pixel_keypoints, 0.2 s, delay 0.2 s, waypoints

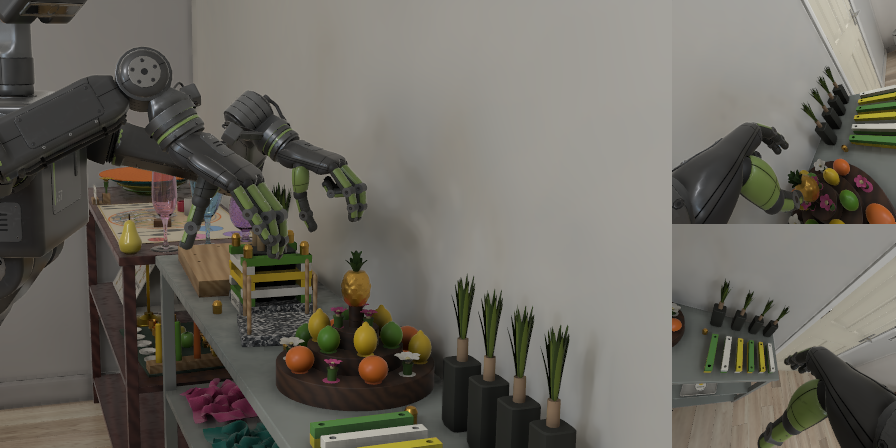R -125 23 1232, -1 98 20, 97 6 -24, 96, tips 15 -12 123, 21 106 124, 4 106 125, -13 107 122, -28 104 102. L -5 -10 1610, 27 96 6, -87 22 45, 62, tips 15 -8 124, 24 -85 125, 6 -85 125, -10 -41 65, -22 -40 59. Base. Camera 580, 1 -98 -19

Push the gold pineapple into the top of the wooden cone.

R395380500352523500443530500 L463377495460495496506477495t500500500i500499500m500500500r500500501l500501501 B500499500
